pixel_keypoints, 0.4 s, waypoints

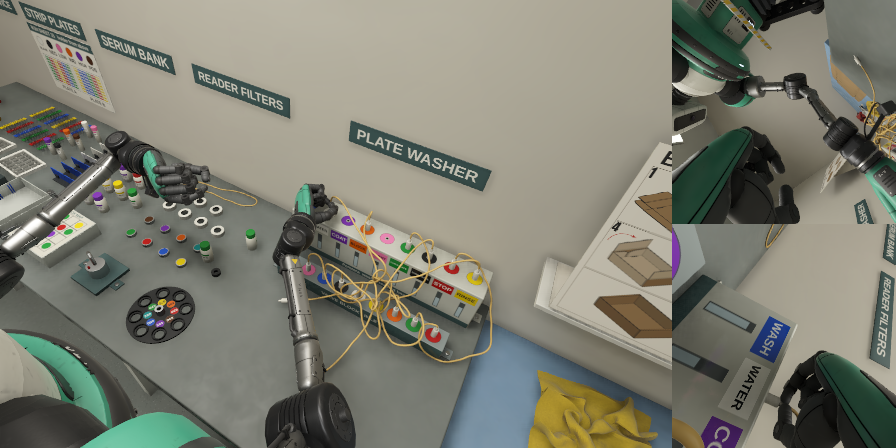R -7 -55 911, 77 -24 59, -59 -63 51, 0, tips 16 39 106, 19 52 108, 7 45 63, -10 43 55, -22 42 50. L -244 -81 733, 100 -5 1, -4 -71 71, 6, tips 17 -32 106, 18 -62 108, 6 -44 74, -10 -40 66, -21 -39 59. Base. Camera 754, 7 -71 -70

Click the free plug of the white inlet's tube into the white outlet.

R454481499498469500493461500t502494501i499509499m500498507r500498506l501498507 L313441501376431498373442504t500500500i500500500m499500500r500500500l500500500 B500500500
